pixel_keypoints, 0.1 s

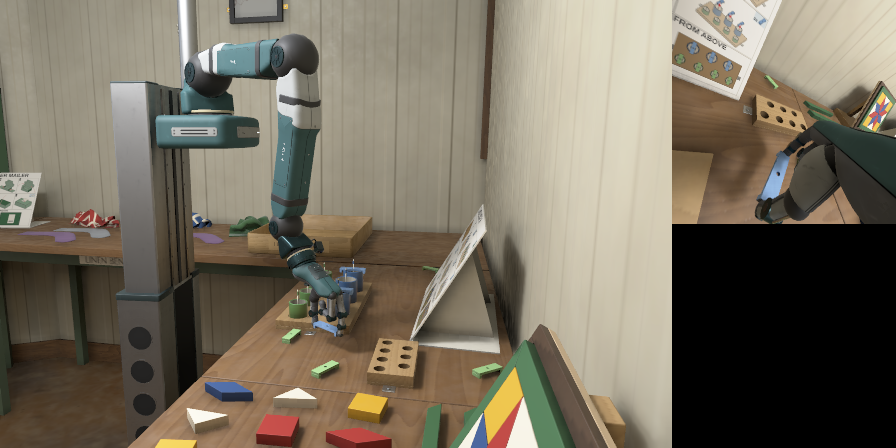R -19 219 1107, 3 98 19, 66 13 -74, 46, tips 15 5 124, 16 87 125, 6 44 68. Base. Camera 456, 0 -99 -17

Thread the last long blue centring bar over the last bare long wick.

R490532497484608492498616502t501511500i500490500m500500497 B500500500
